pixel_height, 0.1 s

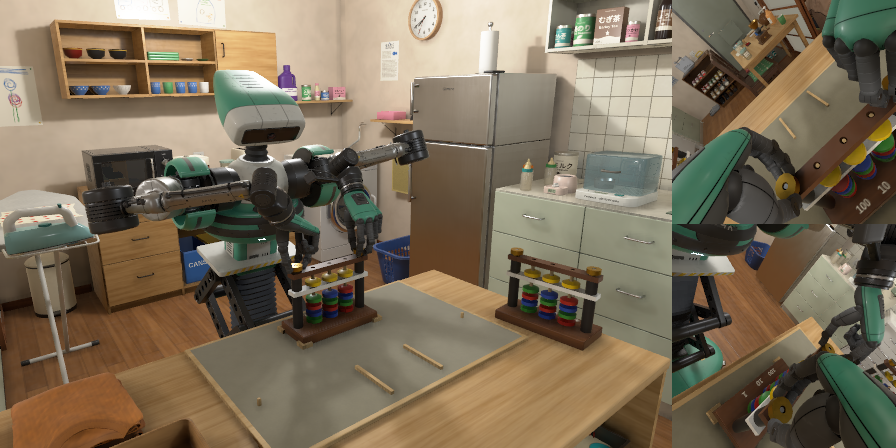R -98 371 991, -1 100 0, 55 1 83, 22, tips 15 29 124, 24 64 125, 6 67 125, -10 40 63, -21 39 57. L 47 371 1096, -1 100 1, -44 -1 90, 21, tips 17 -29 124, 24 -64 125, 6 -66 125, -10 -41 65, -21 -40 58. Base. Camera 557, 0 27 96, 100 2 0

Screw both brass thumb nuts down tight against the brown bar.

R295264186500556499485t501513496i499494498m500492497r500500498l501501497 L358247187499557500484t499484496i499507498m500508497r500500497l500500499 B500500500
